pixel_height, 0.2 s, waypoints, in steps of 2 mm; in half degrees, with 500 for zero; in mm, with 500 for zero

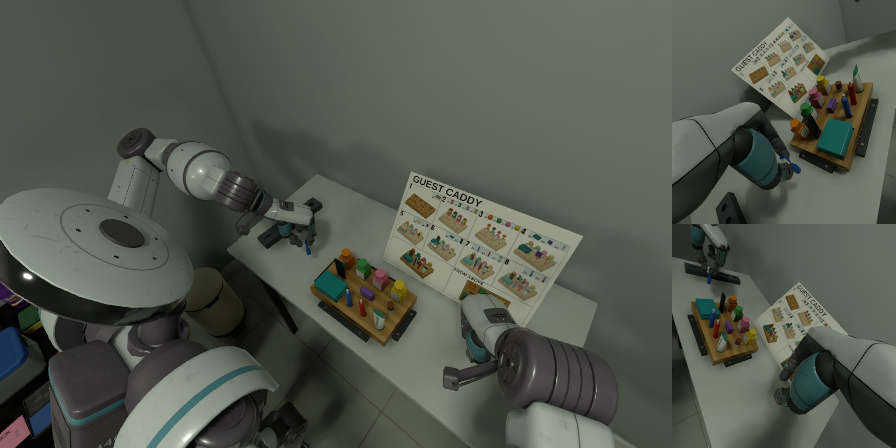R 176 603 209, 1 100 0, 10 0 99, 4, tips 21 41 153, 24 76 155, 9 54 93. L -184 684 552, 2 100 0, -98 2 -21, 1, tips 21 -41 153, 24 -69 155, 9 -55 80. Camera 1634, -10 74 66, 99 13 0

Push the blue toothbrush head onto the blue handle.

R470341516500500500499t500500500i500500500m500500500 L313248480500477499499t502487496i502513496m500500500
